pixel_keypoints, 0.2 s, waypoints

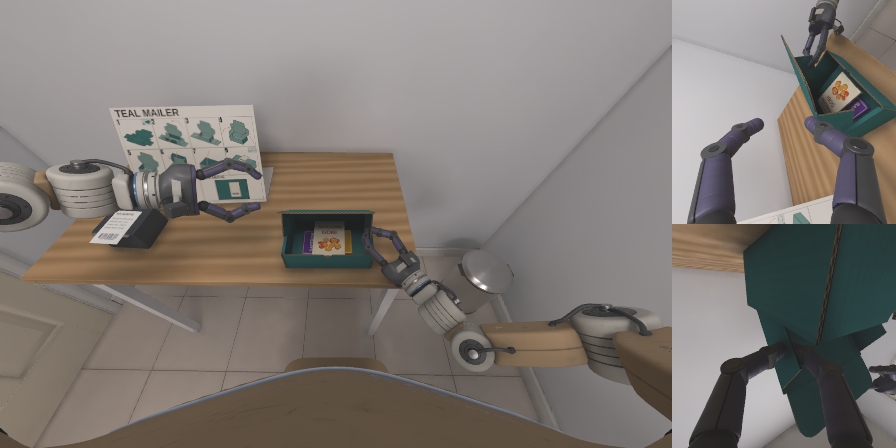R 90 19 574, -52 -68 51, -85 41 -32, 0, tips 0 -4 144, 0 8 147. L -166 -66 450, 87 -7 50, -18 89 43, 48, tips 0 32 146, 0 -32 147. Base. Head 0 52. Camera 1433, 0 -62 -79

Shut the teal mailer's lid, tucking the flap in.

R565564503537507504529514500t500522488i500454457 L359429524429460480428404509t500500500i500500500 B500500500
